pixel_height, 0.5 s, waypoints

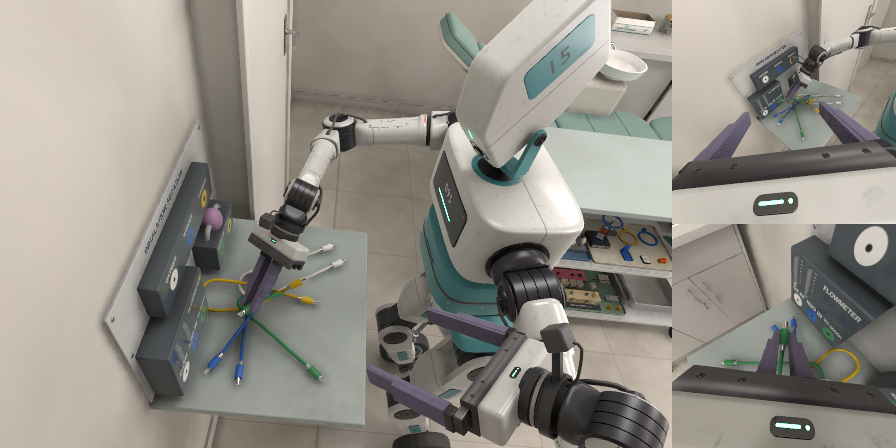R -102 842 516, -36 74 -57, -73 16 67, 16. L 155 554 287, -66 49 57, 69 8 72, 128. Base. Camera 996, 7 74 67, 100 -10 0

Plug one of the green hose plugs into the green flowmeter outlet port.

R237310093496569492484 L408343442 B500500500
